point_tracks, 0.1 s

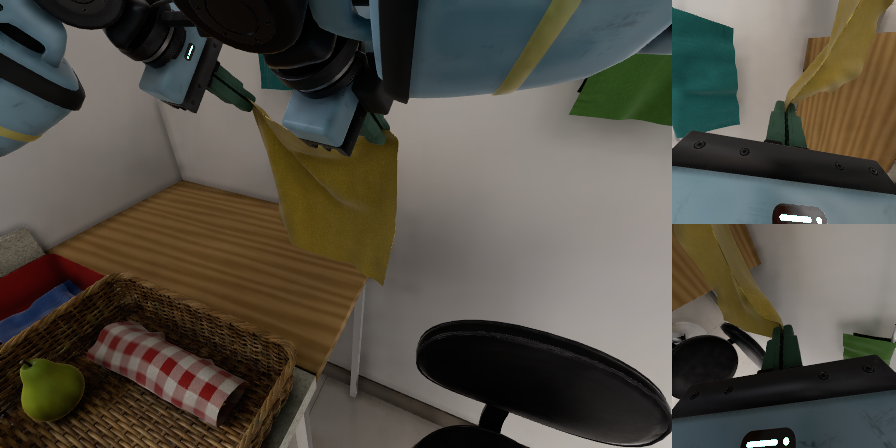R 45 -105 336, 43 16 89, 36 -93 0, 2. L -134 -180 433, 43 16 89, -36 93 1, 2. Base. Head 10 35. Camera 1392, 0 -82 -57
0: (326.5, 60.7, 0.230)
1: (371.8, 138.6, 0.336)
2: (378.8, 120.5, 0.336)
10: (164.8, 41.5, 0.327)
11: (239.9, 106.3, 0.433)
12: (245.3, 92.2, 0.433)
base: (0.000, 0.000, 0.000)
head: (0.172, 0.610)

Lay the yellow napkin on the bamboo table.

0: (324.7, 60.7, 0.230)
1: (370.3, 139.7, 0.336)
2: (378.1, 119.5, 0.336)
10: (163.4, 41.2, 0.326)
11: (238.8, 106.6, 0.432)
12: (244.6, 91.5, 0.432)
base: (0.000, 0.000, 0.091)
head: (0.172, 0.607)
